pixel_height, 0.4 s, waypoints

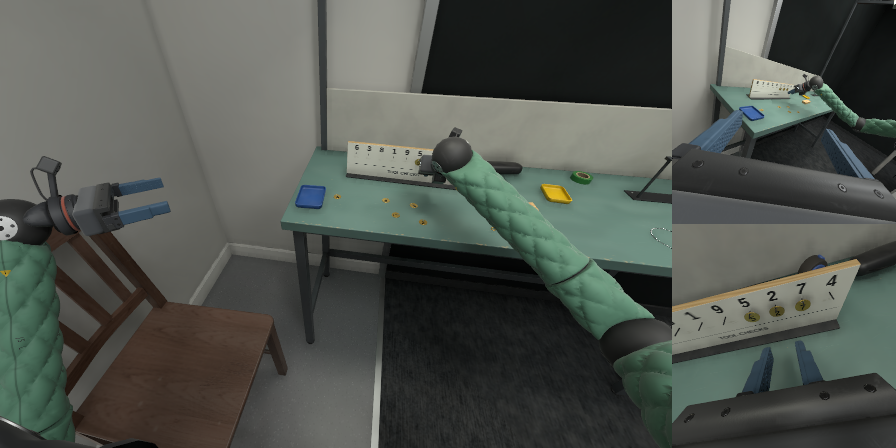R 308 454 759, 15 67 73, 98 0 -20, 32. L -343 324 451, 85 7 53, 53 -12 -84, 110. Camera 543, 1 66 75, 100 -1 0

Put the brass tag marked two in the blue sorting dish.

R431164083500499501500 L158194219500500500500
